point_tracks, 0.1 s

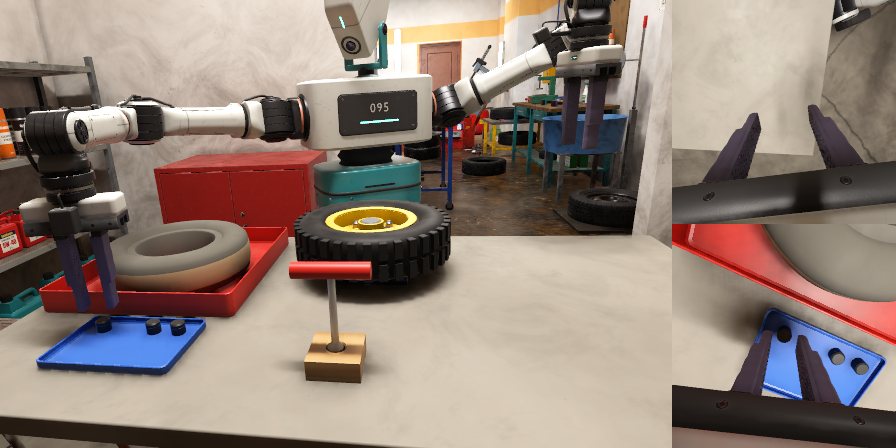R -374 120 685, 6 95 29, 99 -9 9, 31. L 471 -162 845, 6 95 29, -5 -29 96, 62. Base. Camera 1197, -6 -96 -29
0: (79.0, 226.7, 0.650)
1: (79.5, 301.2, 0.683)
2: (113.7, 297.7, 0.687)
10: (584.4, 74.1, 0.810)
11: (566.2, 137.3, 0.884)
12: (590.6, 141.8, 0.806)
base: (0.000, 0.000, 0.000)

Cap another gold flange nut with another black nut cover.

0: (79.7, 229.2, 0.651)
1: (80.1, 303.5, 0.684)
2: (114.2, 300.0, 0.688)
10: (584.5, 74.1, 0.810)
11: (566.2, 137.3, 0.884)
12: (590.6, 141.8, 0.806)
